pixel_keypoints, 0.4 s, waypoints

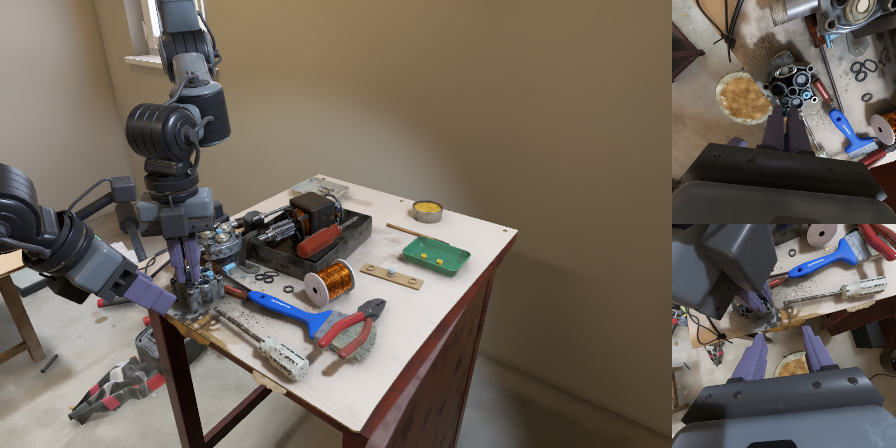R -245 91 567, 38 51 77, 75 31 -58, 50. L -221 70 641, 0 90 43, 98 -9 18, 9. Base. Camera 440, 1 -88 -47

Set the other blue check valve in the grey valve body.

R240538503303584503330616503 L344452563361567519347569521 B500500500
